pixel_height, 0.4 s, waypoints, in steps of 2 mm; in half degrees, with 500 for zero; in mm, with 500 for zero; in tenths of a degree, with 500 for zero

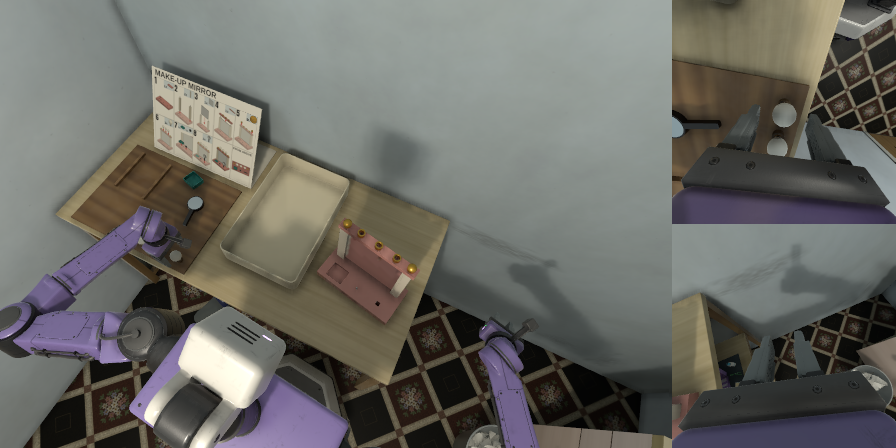R 503 1010 207, 45 71 54, 77 1 -64, 30. L -460 1090 429, 0 100 0, -43 0 -90, 65. Base. Camera 1935, 4 89 45, 100 -4 0

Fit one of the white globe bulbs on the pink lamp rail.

R501322463 L175255413500499500500 B500500500
